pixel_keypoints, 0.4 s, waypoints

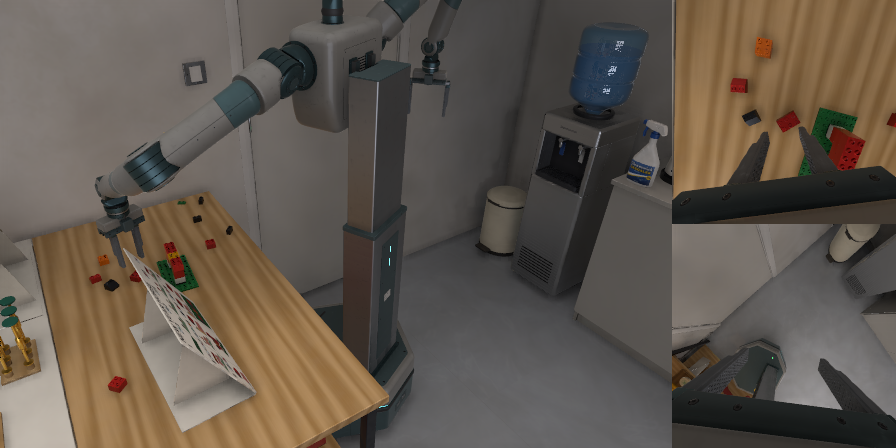R 364 -453 2048, 0 85 53, 96 14 -22, 128. L -647 109 1606, 1 84 54, 63 -42 65, 54. Base. Camera 1030, 0 -85 -53

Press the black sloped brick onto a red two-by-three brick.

R591287500 L263530496281568498263587493 B500500500
